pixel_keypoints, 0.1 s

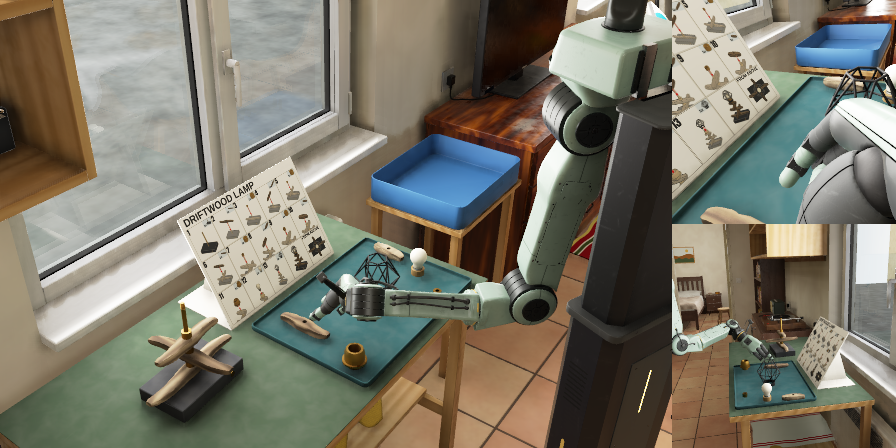R -35 198 1790, -60 48 63, 42 -49 77, 29, tips 19 23 148, 20 89 150, 8 53 90, -13 48 80. Base. Camera 1196, 0 -85 -53

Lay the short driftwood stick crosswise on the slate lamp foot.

R508596508473638506483618509t500500500i500500500m500500500r500500499 B500500500
